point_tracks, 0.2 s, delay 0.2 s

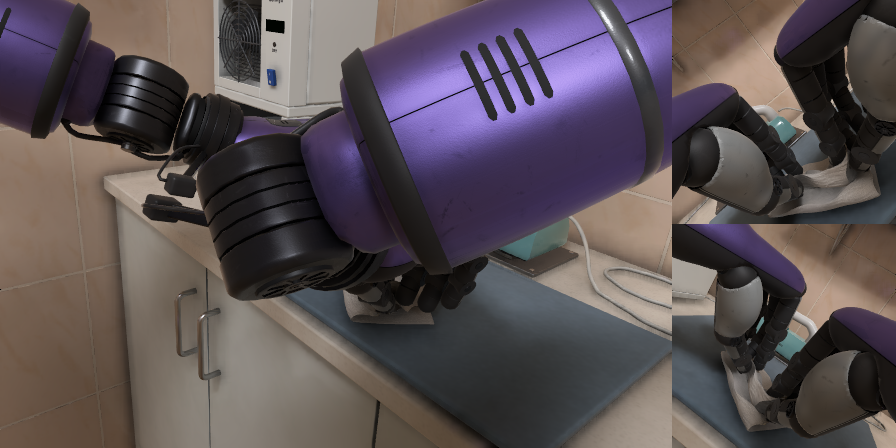R 63 75 663, 14 64 76, 55 -69 48, 0, tips 26 68 219, 37 91 221, 7 87 218, -22 88 213, -48 92 191. L 48 32 750, 41 77 49, -85 52 -11, 0, tips 27 -68 218, 38 -92 221, 7 -93 220, -22 -88 213, -48 -92 192. Camera 1204, 7 -93 -37
0: (380.5, 221.5, 0.572)
1: (383.9, 292.5, 0.658)
2: (392.4, 280.1, 0.668)
3: (0.026, 0.068, 0.219)
4: (0.037, 0.091, 0.221)
5: (0.007, 0.087, 0.218)
6: (-0.022, 0.088, 0.213)
7: (-0.048, 0.092, 0.191)
10: (333.7, 174.5, 0.691)
11: (364.2, 251.0, 0.749)
12: (376.7, 243.2, 0.751)
13: (0.027, -0.068, 0.218)
14: (0.038, -0.092, 0.221)
15: (0.007, -0.093, 0.220)
16: (-0.022, -0.088, 0.213)
17: (-0.048, -0.092, 0.192)

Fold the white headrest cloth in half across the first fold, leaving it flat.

0: (397.5, 211.7, 0.585)
1: (391.6, 291.5, 0.661)
2: (400.1, 280.6, 0.673)
3: (0.029, 0.096, 0.209)
4: (0.035, 0.073, 0.215)
5: (0.008, 0.084, 0.216)
10: (339.0, 173.6, 0.697)
11: (367.8, 249.9, 0.754)
12: (380.3, 242.3, 0.757)
13: (0.029, -0.095, 0.208)
14: (0.035, -0.074, 0.214)
15: (0.008, -0.086, 0.216)
